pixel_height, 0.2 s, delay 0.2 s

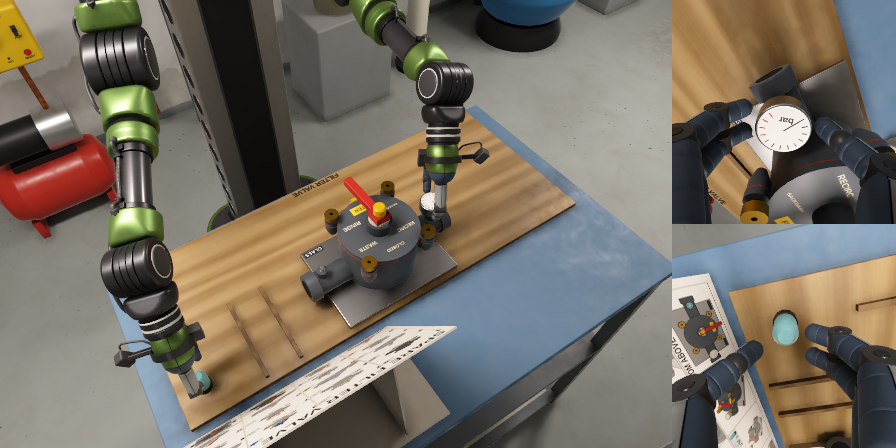R -279 816 323, 0 100 0, -42 0 91, 36, tips 0 -27 145, 12 26 147, -12 26 146. L 159 775 647, 0 100 -2, -2 -2 -100, 55, tips 0 36 145, 12 -35 146, -12 -36 147. Base. Camera 903, -4 79 61, 100 5 0

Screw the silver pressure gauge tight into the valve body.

R192370087500500500501t500500500i500500500m500500500 L432199129502500500501t500501500i500500500m500500500 B500500500
